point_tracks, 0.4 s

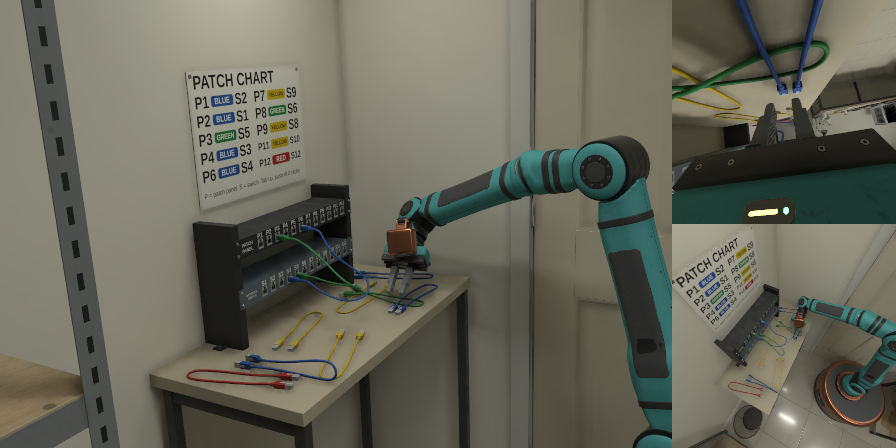R 149 164 1682, -30 82 -49, 89 5 -46, 23. Camera 599, -6 -97 -23
0: (407.5, 248.7, 1.742)
1: (387.4, 288.3, 1.692)
2: (403.5, 290.0, 1.672)

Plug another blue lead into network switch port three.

0: (409.9, 257.3, 1.742)
1: (390.8, 298.4, 1.697)
2: (406.9, 300.2, 1.678)
